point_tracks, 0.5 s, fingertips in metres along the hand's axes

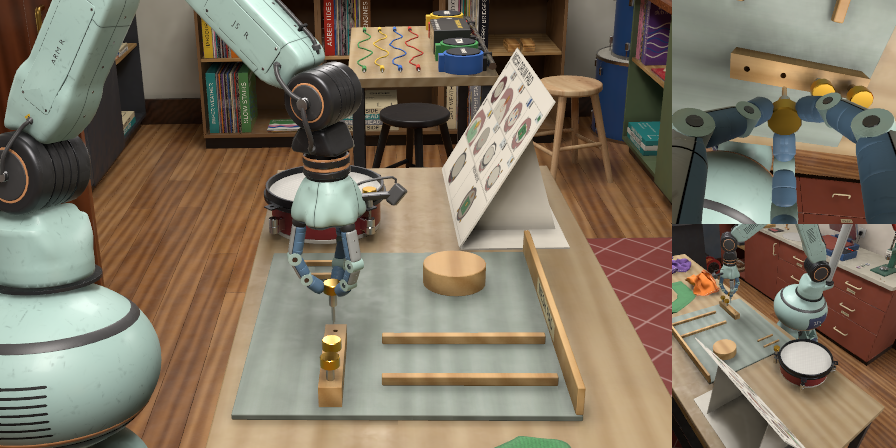R -5 76 1273, 4 93 37, -37 36 -86, 19, tips 0 -17 146, 16 9 146, -15 9 146. Base. Camera 1538, -3 -92 -38
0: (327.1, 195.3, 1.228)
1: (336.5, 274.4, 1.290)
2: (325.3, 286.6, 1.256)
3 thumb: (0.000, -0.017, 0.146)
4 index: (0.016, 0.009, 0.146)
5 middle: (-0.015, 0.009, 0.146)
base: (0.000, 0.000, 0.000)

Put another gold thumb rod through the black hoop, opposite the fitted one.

0: (324.9, 188.7, 1.233)
1: (333.3, 270.1, 1.288)
2: (327.4, 277.8, 1.266)
3 thumb: (0.000, -0.004, 0.140)
4 index: (-0.002, -0.001, 0.136)
5 middle: (0.004, -0.002, 0.135)
